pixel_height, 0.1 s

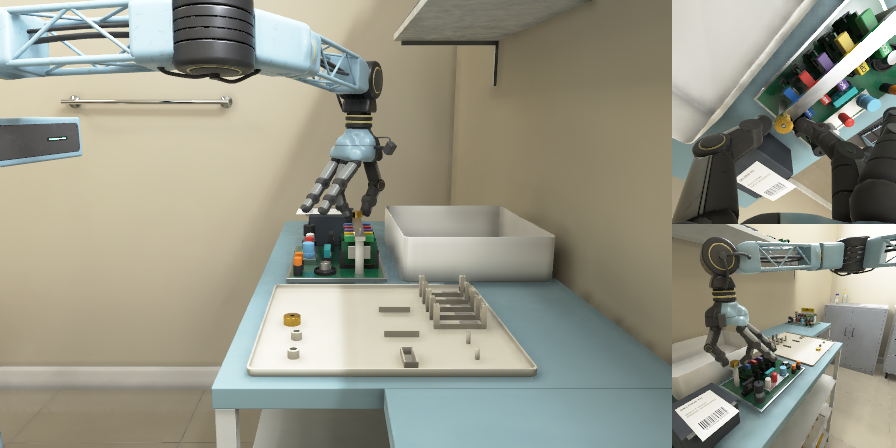R 47 212 1230, -2 100 -1, -75 -2 -67, 31, tips 0 -28 175, 30 125 157, 0 26 178, -30 120 161. Camera 321, 0 20 98, 100 0 0

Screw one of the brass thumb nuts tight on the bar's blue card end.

R356207108500502500497t500502500m500498500r500505495
